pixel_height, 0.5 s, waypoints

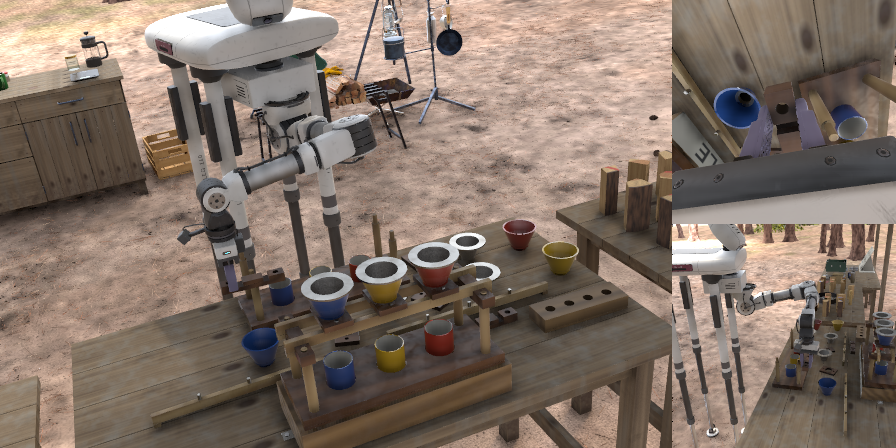R -345 835 1431, 0 100 0, -27 0 96, 27. Base. Camera 1010, -5 45 89, 99 12 0

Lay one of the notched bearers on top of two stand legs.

R231250225500565499491 B500500500
